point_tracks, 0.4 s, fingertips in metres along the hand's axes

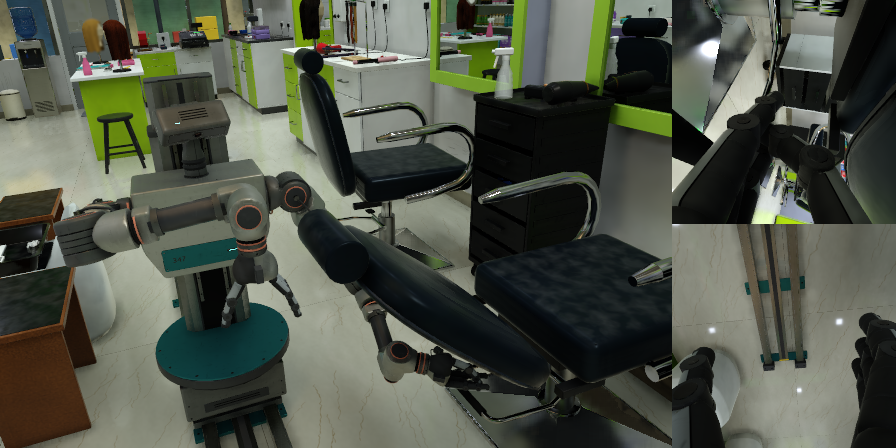R -160 189 1123, 6 92 39, 94 -18 28, 126, tips 0 -75 145, 23 74 147, 0 74 147, -23 74 147. L 399 423 1458, 97 21 -9, 15 -89 -42, 0, tips 0 -19 139, 23 -9 156, 0 -28 158, -23 -9 156. Base. Camera 1261, -6 -92 -39
0: (253.3, 261.6, 1.075)
1: (225.6, 319.5, 1.102)
2: (293.2, 304.1, 1.143)
3 thumb: (0.000, -0.075, 0.145)
4 index: (0.023, 0.074, 0.147)
5 middle: (0.000, 0.074, 0.147)
6 ring: (-0.023, 0.074, 0.147)
10: (436.4, 366.0, 1.469)
11: (480.4, 373.3, 1.453)
12: (478.5, 378.9, 1.462)
13 thumb: (0.000, -0.019, 0.139)
14 index: (0.023, -0.009, 0.156)
15 middle: (0.000, -0.028, 0.158)
16 ring: (-0.023, -0.009, 0.156)
base: (0.000, 0.000, 0.000)

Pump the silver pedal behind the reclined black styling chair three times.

0: (253.4, 261.7, 1.075)
1: (225.7, 319.6, 1.103)
2: (293.3, 304.2, 1.143)
10: (436.6, 386.5, 1.497)
11: (479.9, 393.6, 1.481)
12: (478.1, 398.9, 1.490)
13 thumb: (0.000, -0.030, 0.129)
15 middle: (0.000, -0.020, 0.157)
